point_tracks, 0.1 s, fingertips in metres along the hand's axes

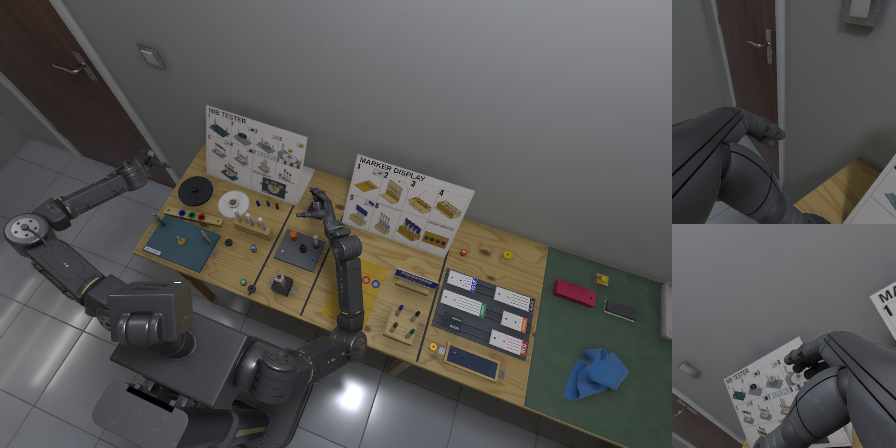R -93 -67 1196, -91 -29 28, 39 -82 43, 81, tips 13 -10 103, 18 89 104, 3 90 105, -11 90 102, -24 88 86. L -613 -225 1337, 38 -12 91, 80 54 -27, 81, tips 13 11 103, 20 -89 104, 5 -90 105, -9 -34 55, -18 -33 51. Base. Camera 1382, 0 -44 -90
0: (340.7, 212.4, 1.163)
1: (298.1, 214.4, 1.175)
2: (311.8, 188.7, 1.218)
3 thumb: (0.013, -0.010, 0.103)
4 index: (0.018, 0.089, 0.104)
5 middle: (0.003, 0.090, 0.105)
6 ring: (-0.011, 0.090, 0.102)
7 little: (-0.024, 0.088, 0.086)
10: (127.5, 156.9, 1.227)
11: (167.8, 165.3, 1.323)
12: (148.1, 151.1, 1.350)
13 thumb: (0.013, 0.011, 0.103)
14 index: (0.020, -0.089, 0.104)
15 middle: (0.005, -0.090, 0.105)
16 ring: (-0.009, -0.034, 0.055)
17 little: (-0.018, -0.033, 0.051)
base: (0.000, 0.000, 0.000)

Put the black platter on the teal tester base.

0: (340.8, 212.4, 1.163)
1: (298.2, 214.5, 1.175)
2: (311.9, 188.7, 1.217)
10: (127.5, 156.9, 1.227)
11: (167.9, 165.3, 1.323)
12: (148.2, 151.0, 1.350)
13 thumb: (0.013, 0.010, 0.103)
14 index: (0.020, -0.087, 0.105)
15 middle: (0.005, -0.089, 0.105)
